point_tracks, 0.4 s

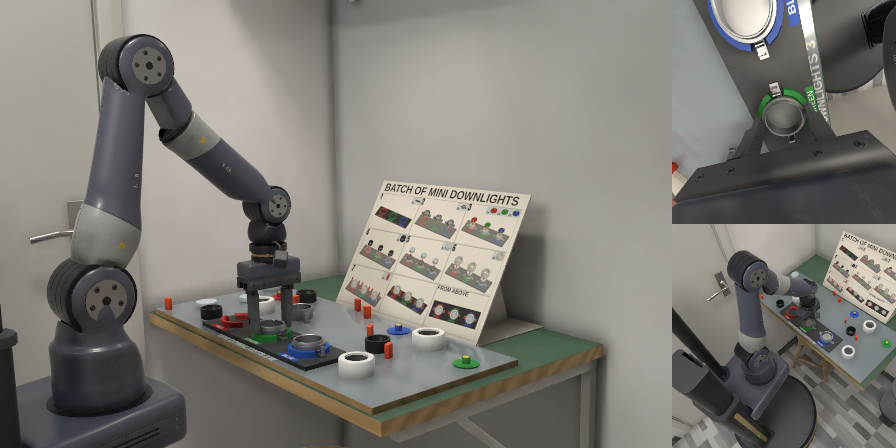R -121 185 1456, 2 99 15, -80 11 -59, 57. Base. Camera 453, -3 -99 -16
0: (267.7, 259.1, 1.438)
1: (287.4, 318.8, 1.479)
2: (252.1, 326.4, 1.434)
base: (0.000, 0.000, 0.000)

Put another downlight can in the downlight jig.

0: (267.5, 259.4, 1.437)
1: (285.2, 319.4, 1.475)
2: (254.5, 326.2, 1.436)
